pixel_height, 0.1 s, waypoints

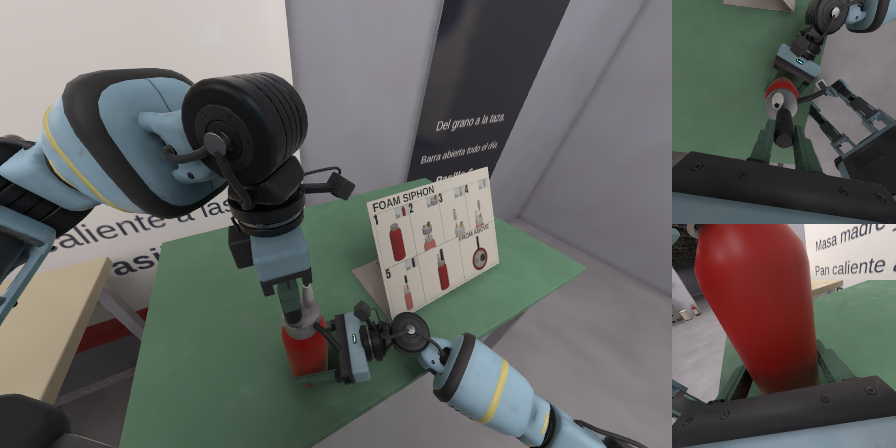R -65 468 195, -98 19 -10, -10 0 99, 76. L -64 253 185, 0 100 0, 36 0 -93, 25. Base. Head 12 37. Camera 522, 0 60 80, 100 0 0

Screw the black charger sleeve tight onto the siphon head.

R302354056500501500489 L288291270500556500491 B500500500 E499500
